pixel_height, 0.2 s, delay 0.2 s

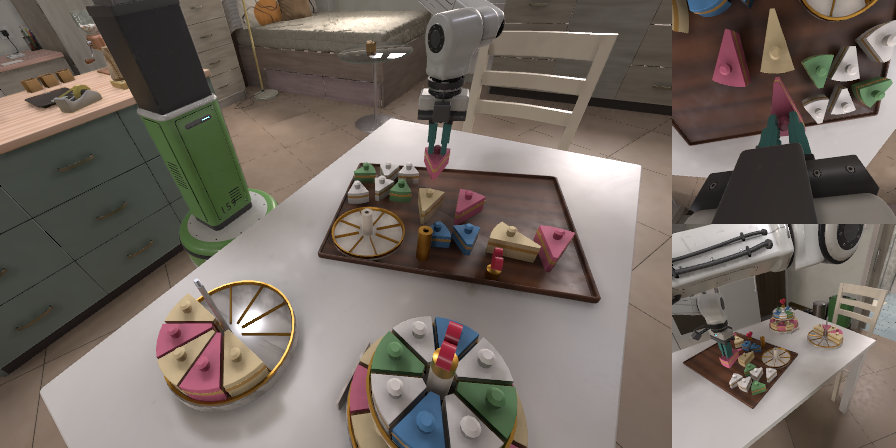R 197 360 646, 0 100 0, -95 0 31, 16. Base. Camera 484, -7 66 75, 99 10 0

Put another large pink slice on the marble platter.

R409151148500483501495 B500500500
